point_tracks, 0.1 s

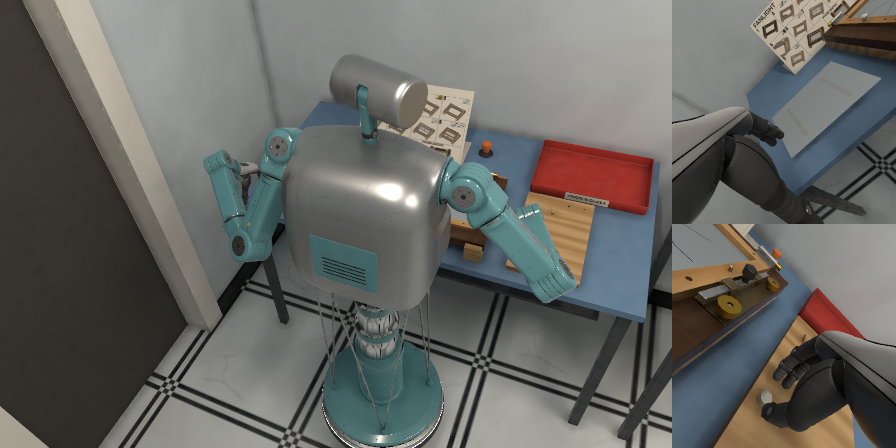R 593 40 1755, 9 69 72, 41 -68 61, 29, tips 15 25 125, 24 69 125, 6 69 126. L -273 -113 1826, 9 69 72, -42 68 -60, 96, tips 15 12 123, 21 -106 124, 4 -106 125. Base. Camera 1401, -9 -69 -72
0: (526.2, 209.0, 1.669)
1: (518.6, 241.0, 1.740)
2: (521.8, 230.3, 1.770)
3: (0.015, 0.025, 0.125)
4: (0.024, 0.069, 0.125)
5: (0.006, 0.069, 0.126)
10: (245.4, 161.4, 1.740)
11: (243.9, 200.6, 1.791)
12: (261.8, 178.2, 1.861)
13: (0.015, 0.012, 0.123)
14: (0.021, -0.106, 0.124)
15: (0.004, -0.106, 0.125)
base: (0.000, 0.000, 0.000)

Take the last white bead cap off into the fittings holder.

0: (523.0, 198.2, 1.649)
1: (515.8, 231.1, 1.720)
2: (518.5, 220.2, 1.750)
3: (0.015, 0.024, 0.124)
4: (0.023, 0.069, 0.125)
